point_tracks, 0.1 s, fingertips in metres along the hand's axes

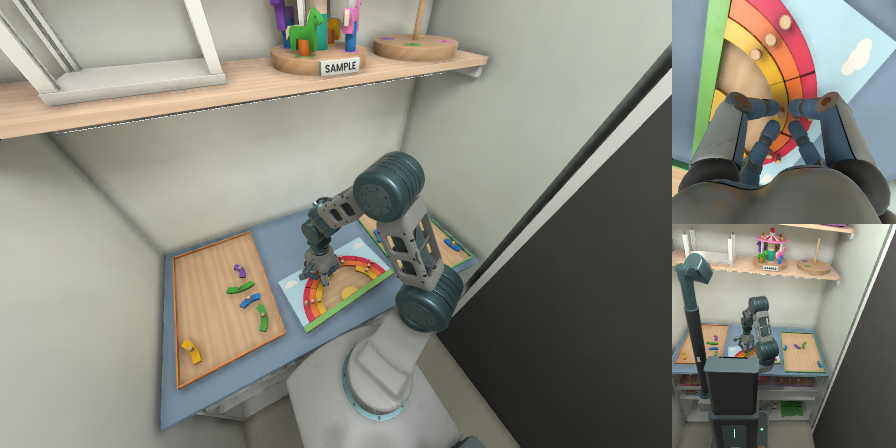R -51 187 819, 0 68 73, -28 -70 66, 24, tips 0 -21 157, 22 0 157, 0 22 157, -21 0 157. Base. Camera 784, 0 -69 -73
0: (319.4, 255.2, 0.731)
1: (322.6, 279.4, 0.804)
2: (319.7, 269.0, 0.833)
3 thumb: (0.000, -0.021, 0.157)
4 index: (0.022, 0.000, 0.157)
5 middle: (0.000, 0.022, 0.157)
6 ring: (-0.021, 0.000, 0.157)
base: (0.000, 0.000, 0.000)

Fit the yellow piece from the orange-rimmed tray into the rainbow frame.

0: (311.2, 257.1, 0.715)
1: (316.0, 281.3, 0.789)
2: (311.8, 271.3, 0.816)
3 thumb: (0.000, -0.021, 0.158)
4 index: (0.023, 0.000, 0.157)
